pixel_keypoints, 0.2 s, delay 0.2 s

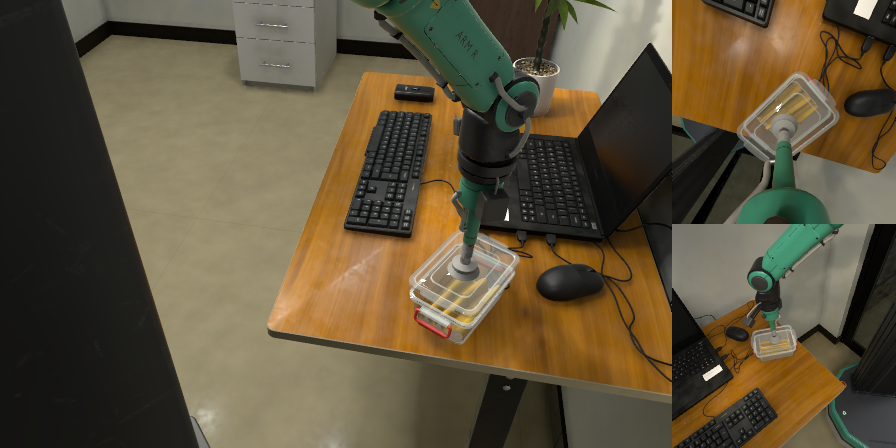R 180 69 793, 0 77 64, 98 -13 16, 0. Camera 636, 0 -77 -64

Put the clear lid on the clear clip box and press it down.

R639473502618574502631571502
